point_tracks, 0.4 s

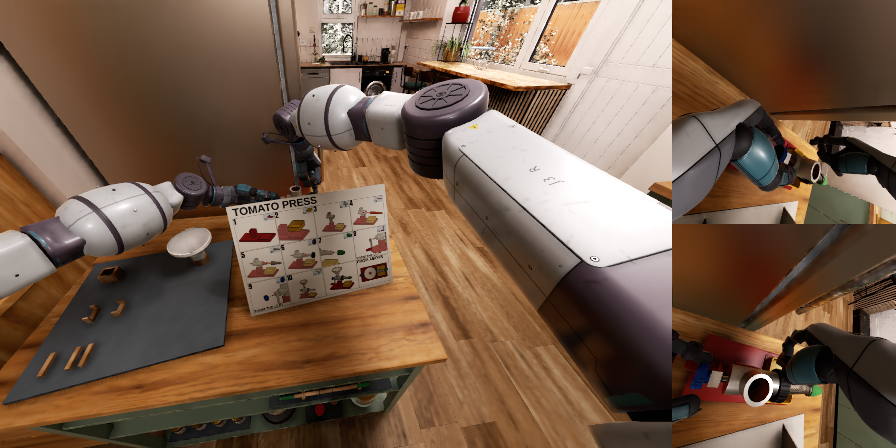R -86 -114 809, 12 97 22, 30 -25 92, 0, tips 44 96 117, 41 136 150, 8 50 80. L -218 -95 787, 99 5 14, 15 -6 -99, 24, tips 21 -29 153, 21 -93 155, 9 -54 92. Base. Head -10 41. Camera 592, 0 -75 -66
0: (306.3, 157.1, 0.783)
1: (310.2, 191.7, 0.800)
2: (312.4, 191.1, 0.818)
3: (0.044, 0.096, 0.117)
4: (0.041, 0.136, 0.150)
5: (0.008, 0.050, 0.080)
10: (236.9, 193.5, 0.769)
11: (272.0, 194.7, 0.765)
12: (273.6, 197.0, 0.808)
13: (0.021, -0.029, 0.153)
14: (0.021, -0.093, 0.155)
15: (0.009, -0.054, 0.092)
base: (0.000, 0.000, 0.000)
head: (-0.167, 0.714)

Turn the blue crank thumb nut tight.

0: (306.3, 157.0, 0.781)
1: (310.2, 191.7, 0.798)
2: (312.4, 191.1, 0.817)
5: (0.007, 0.050, 0.080)
10: (240.2, 198.8, 0.805)
11: (273.8, 200.1, 0.802)
12: (275.1, 201.8, 0.842)
13: (0.022, -0.029, 0.153)
14: (0.022, -0.086, 0.154)
15: (0.009, -0.053, 0.092)
